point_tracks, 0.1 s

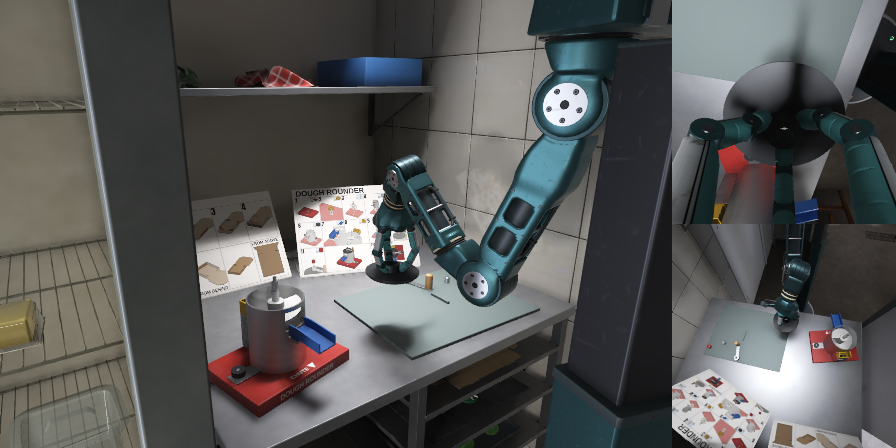R 134 95 1076, 1 96 29, 19 29 -94, 29, tips 0 -22 152, 20 11 153, -20 12 152. Base. Camera 601, -1 -96 -29
0: (393.0, 214.6, 1.041)
1: (388.4, 259.5, 1.099)
2: (394.8, 267.1, 1.053)
3: (0.000, -0.022, 0.152)
4: (0.020, 0.011, 0.153)
5: (-0.020, 0.012, 0.152)
base: (0.000, 0.000, 0.000)

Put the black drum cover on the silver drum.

0: (370.1, 205.9, 1.008)
1: (366.4, 253.9, 1.058)
2: (372.1, 259.0, 1.027)
3: (0.000, -0.011, 0.148)
4: (0.005, 0.004, 0.146)
5: (-0.006, 0.004, 0.146)
